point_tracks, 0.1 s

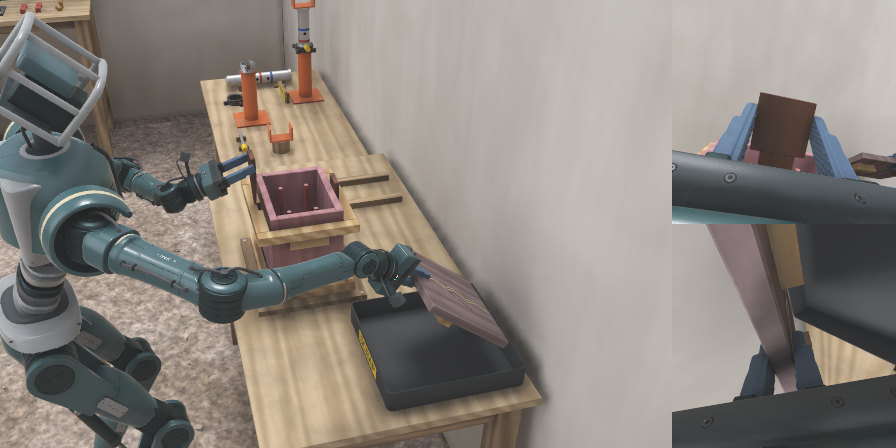R 189 122 1619, 67 24 70, -59 75 31, 18. L -220 -151 1817, 91 -42 1, 26 55 -80, 53. Base. Camera 1241, 0 -83 -56
0: (385.9, 267.2, 1.535)
1: (424.9, 271.6, 1.613)
2: (414.3, 283.9, 1.625)
10: (203.5, 182.6, 1.816)
11: (249.5, 169.8, 1.788)
12: (244.9, 155.8, 1.846)
base: (0.000, 0.000, 0.000)

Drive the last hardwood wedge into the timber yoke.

0: (385.3, 267.2, 1.534)
1: (422.3, 273.8, 1.614)
2: (416.8, 280.3, 1.621)
10: (208.5, 184.8, 1.820)
11: (254.1, 171.1, 1.795)
12: (250.2, 159.2, 1.846)
